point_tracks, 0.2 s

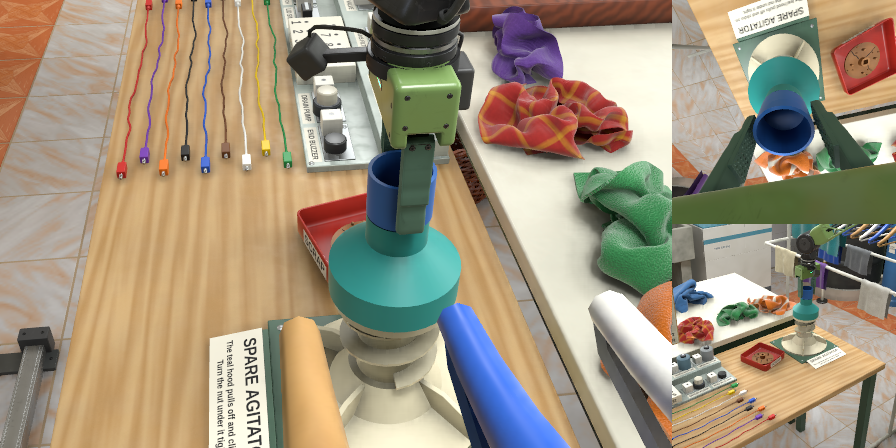R 56 -23 650, -1 77 64, -12 -63 76, 65. Camera 665, 1 -77 -64
0: (410.6, 71.1, 0.574)
1: (410.0, 228.1, 0.617)
2: (391.3, 167.8, 0.683)

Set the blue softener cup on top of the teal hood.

0: (410.5, 71.0, 0.574)
1: (411.0, 231.4, 0.614)
2: (390.4, 165.1, 0.686)
